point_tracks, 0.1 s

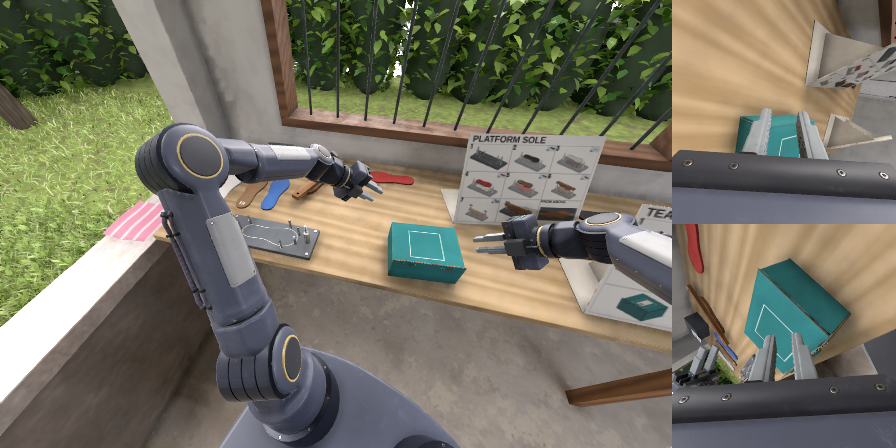R 367 52 605, -45 12 88, 30 95 2, 17. L 117 -92 729, 76 27 59, 63 -52 -57, 28. Base. Head 31 48. Camera 637, 0 -67 -74
0: (537.0, 240.7, 0.499)
1: (478.1, 236.6, 0.605)
2: (482.3, 250.4, 0.605)
10: (344.4, 177.6, 0.658)
11: (379.1, 188.1, 0.715)
12: (367.8, 197.4, 0.742)
base: (0.000, 0.000, 0.000)
head: (0.533, 0.835)

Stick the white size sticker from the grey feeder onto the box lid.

0: (527.3, 233.8, 0.503)
1: (473.1, 234.3, 0.613)
2: (477.3, 246.9, 0.610)
10: (328.7, 175.0, 0.673)
11: (362.9, 181.2, 0.738)
12: (353.0, 191.4, 0.764)
